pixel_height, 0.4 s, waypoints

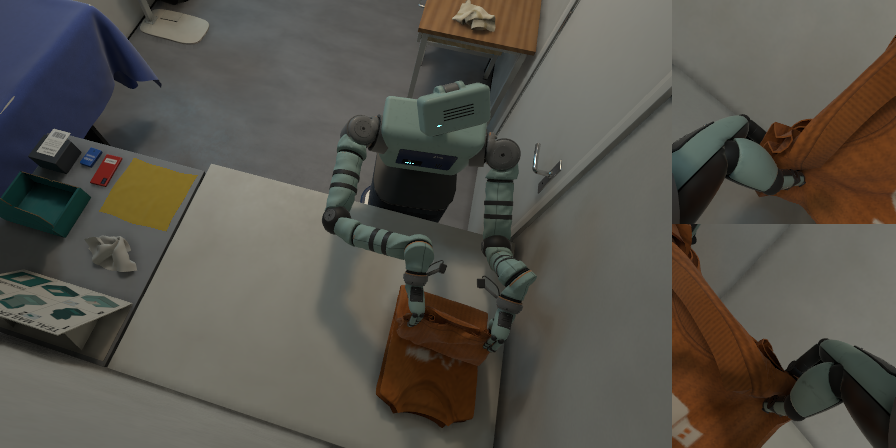R 223 1094 207, -5 90 -43, -10 -43 -90, 4, tips 13 24 106, 18 40 105, 3 41 107. L 419 1094 145, -13 90 -41, 26 43 86, 3, tips 13 -26 106, 18 -42 105, 7 -42 106. Base. Camera 1315, 1 91 42, 100 -1 0

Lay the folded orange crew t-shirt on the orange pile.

R398361121519498498496t503531488i497482491m502489493 L469384121518500495497t503470487i498518492m497511494 B500500500
